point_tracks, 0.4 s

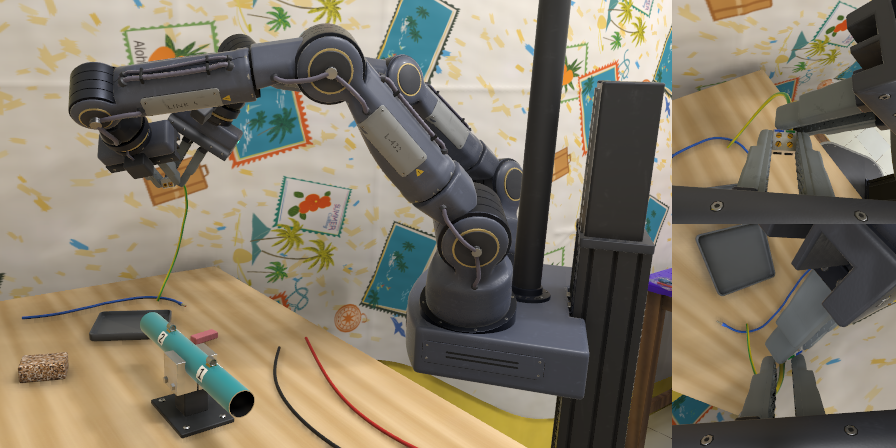R -265 -82 1094, -54 77 33, -84 -53 -14, 13. L -279 -76 1068, 18 42 89, 98 -17 -12, 19. Camera 432, 3 -97 -23
0: (211.3, 115.2, 1.055)
1: (185.4, 179.6, 1.097)
2: (168.4, 169.0, 1.092)
10: (131.2, 137.0, 0.962)
11: (176.3, 174.5, 1.066)
12: (153.6, 178.7, 1.070)

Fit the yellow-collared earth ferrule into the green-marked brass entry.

0: (222.0, 103.0, 1.048)
1: (194.6, 167.3, 1.092)
2: (177.6, 156.5, 1.086)
10: (131.2, 136.9, 0.962)
11: (170.7, 175.4, 1.067)
12: (159.1, 177.6, 1.069)
